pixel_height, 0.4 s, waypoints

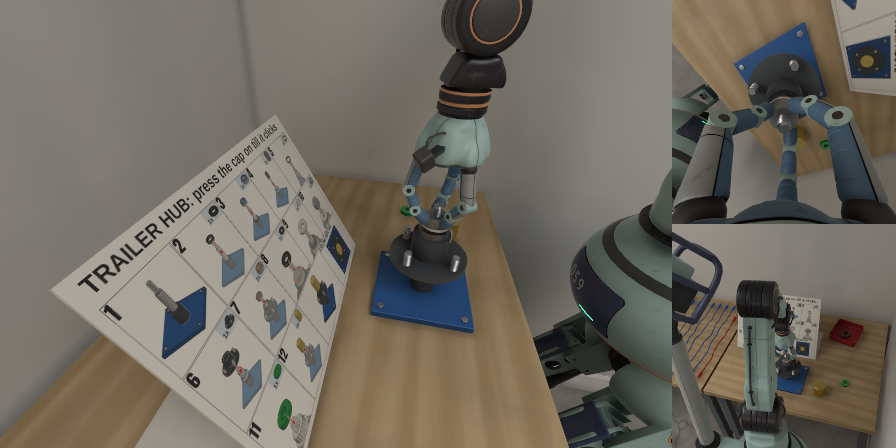R 155 257 407, -1 100 0, -36 0 93, 25, tips 0 -20 146, 20 1 146, -13 17 146. Base. Camera 418, 0 56 83, 100 -1 0

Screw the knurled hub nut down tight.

R437212162500500500615t500440501i549539502m441523501 B500500500
